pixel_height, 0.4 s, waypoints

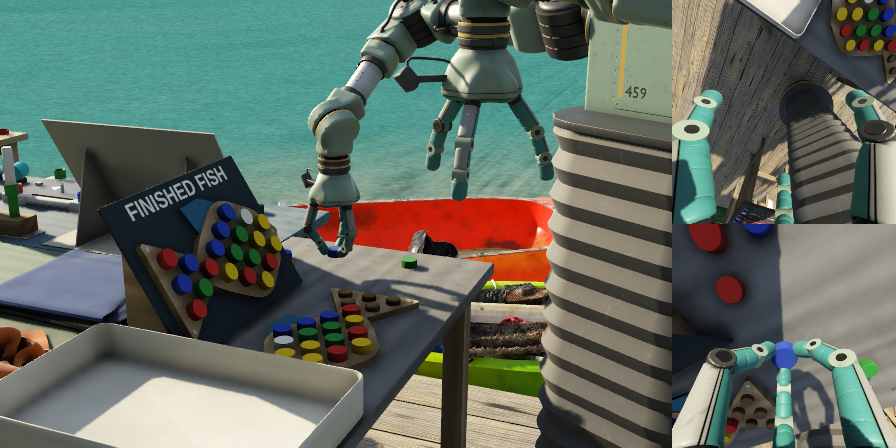R -8 546 1606, 0 100 0, 99 0 12, 23, tips 0 -19 146, 17 10 146, -17 10 146. L 169 261 1041, 0 100 0, -58 0 81, 142, tips 0 82 147, 71 -41 147, -71 -41 147. Base. Camera 601, 0 30 95, 100 1 0

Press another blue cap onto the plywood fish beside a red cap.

R343272053499497500486t500523487i472484481m528483480 L478171340 B500500500
